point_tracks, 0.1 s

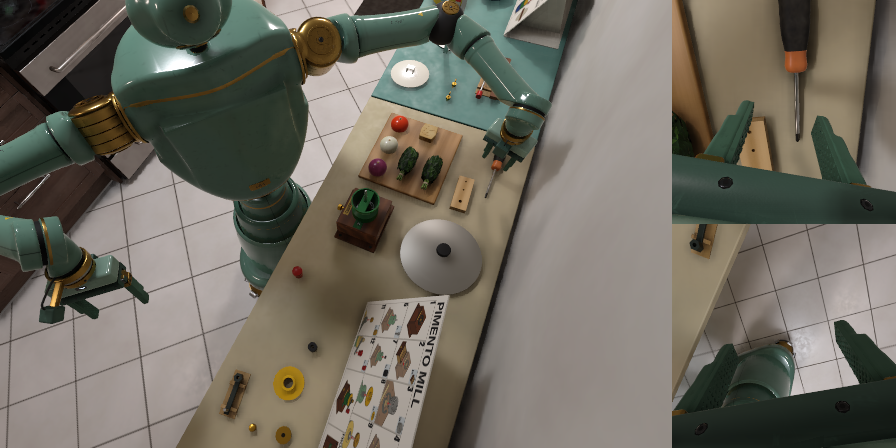R -433 160 728, 12 62 77, -96 28 -8, 90. L 441 -176 1003, 8 35 93, 75 60 -29, 55. Base. Camera 940, -5 -43 -90
0: (77.2, 272.0, 0.636)
1: (144.8, 295.1, 0.733)
2: (89.4, 311.8, 0.724)
10: (512.2, 133.5, 0.891)
11: (508.0, 166.4, 0.992)
12: (484.0, 151.4, 1.014)
base: (0.000, 0.000, 0.000)

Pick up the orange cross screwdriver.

0: (77.2, 272.1, 0.636)
1: (144.8, 295.2, 0.733)
2: (89.4, 311.9, 0.724)
10: (519.4, 129.6, 0.915)
11: (516.1, 159.7, 1.018)
12: (489.7, 149.9, 1.036)
